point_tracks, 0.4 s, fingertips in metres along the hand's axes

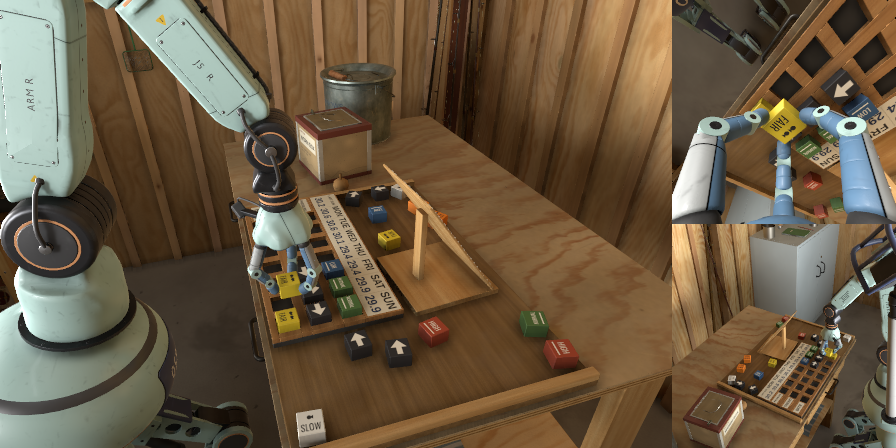R -77 95 773, 6 85 53, 88 -29 37, 40, tips 0 -27 146, 25 14 146, -24 13 147. Base. Camera 586, -4 -85 -53
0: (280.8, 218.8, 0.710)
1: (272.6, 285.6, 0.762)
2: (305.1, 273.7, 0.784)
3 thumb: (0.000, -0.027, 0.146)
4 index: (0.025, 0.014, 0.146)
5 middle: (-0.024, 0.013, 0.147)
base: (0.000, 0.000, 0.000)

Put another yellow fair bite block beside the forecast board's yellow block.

0: (272.1, 224.2, 0.732)
1: (268.5, 287.1, 0.788)
2: (292.0, 277.9, 0.806)
3 thumb: (0.000, -0.024, 0.145)
4 index: (0.019, 0.011, 0.145)
5 middle: (-0.018, 0.011, 0.145)
